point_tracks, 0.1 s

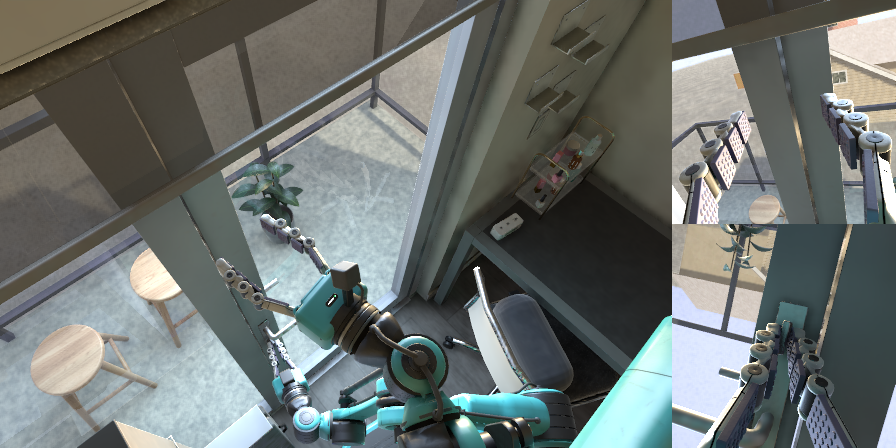R -174 351 1315, -40 -55 73, -90 40 -20, 9. L -112 31 607, -79 -52 32, 62 -68 40, 70. Camera 2088, -1 -51 -86
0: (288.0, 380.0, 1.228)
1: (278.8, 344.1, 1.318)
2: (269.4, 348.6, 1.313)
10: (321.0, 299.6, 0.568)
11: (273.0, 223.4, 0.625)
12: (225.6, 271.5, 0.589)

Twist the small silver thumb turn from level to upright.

0: (287.4, 379.8, 1.227)
1: (282.5, 342.2, 1.320)
2: (265.5, 349.9, 1.310)
10: (320.8, 299.5, 0.568)
11: (272.8, 223.4, 0.625)
12: (225.5, 271.5, 0.589)
